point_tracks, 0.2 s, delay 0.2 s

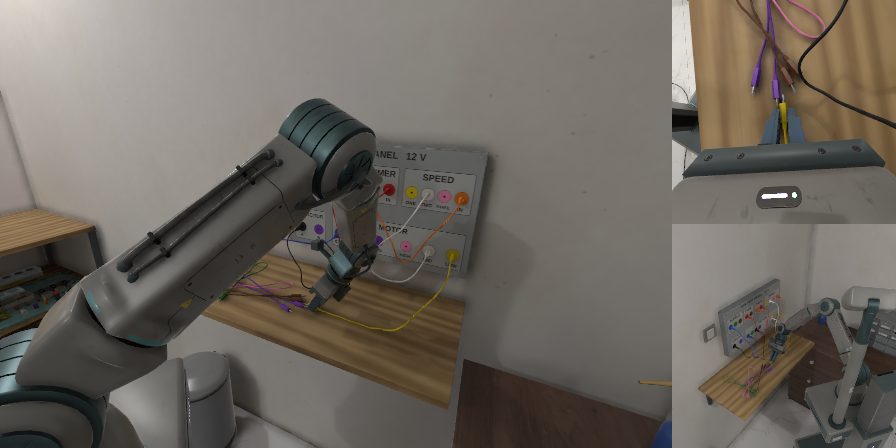R -55 210 809, -47 70 53, 50 -29 82, 10. Base. Camera 487, 2 -94 -34
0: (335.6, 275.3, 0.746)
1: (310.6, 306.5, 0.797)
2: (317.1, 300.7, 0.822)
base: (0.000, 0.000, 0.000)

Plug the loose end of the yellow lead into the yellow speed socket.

0: (329.8, 268.7, 0.701)
1: (305.6, 301.4, 0.758)
2: (310.6, 297.6, 0.774)
